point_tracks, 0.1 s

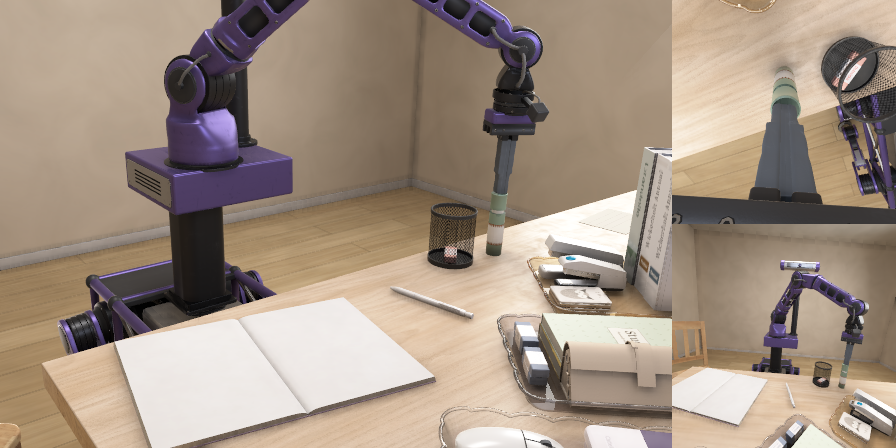R 298 -68 1187, -4 93 37, -98 3 -19, 0. Camera 1193, 2 -95 -32
0: (508.8, 119.5, 1.143)
1: (505.0, 185.0, 1.189)
2: (494.7, 185.3, 1.185)

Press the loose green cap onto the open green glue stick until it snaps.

0: (504.0, 131.5, 1.164)
1: (500.9, 197.4, 1.199)
2: (490.7, 197.4, 1.195)
